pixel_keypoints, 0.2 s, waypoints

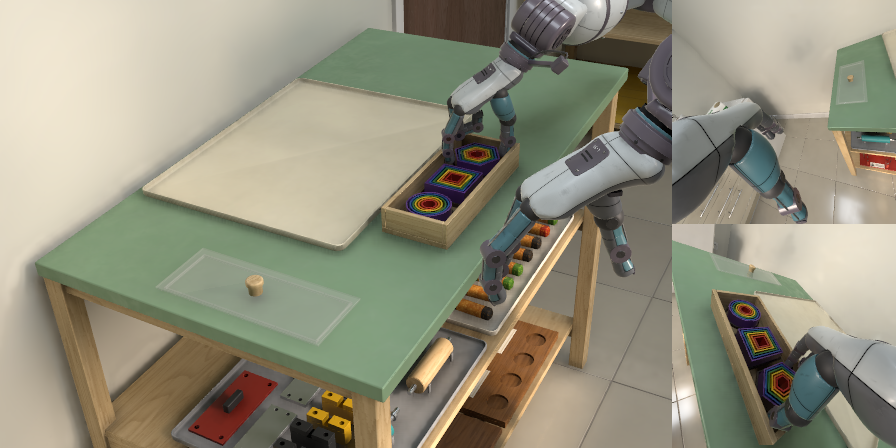R 254 -131 1635, 6 84 54, -99 12 -7, 54, tips 21 8 154, 22 108 155, 9 56 80. L 239 51 971, 6 84 55, 99 -12 8, 119, tips 22 14 152, 30 -130 154, 6 -130 154. Base. Camera 843, -6 -84 -54

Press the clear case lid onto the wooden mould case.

R640281491660370491617376491t500501500i500498500m500499513 L729425500 B500500500
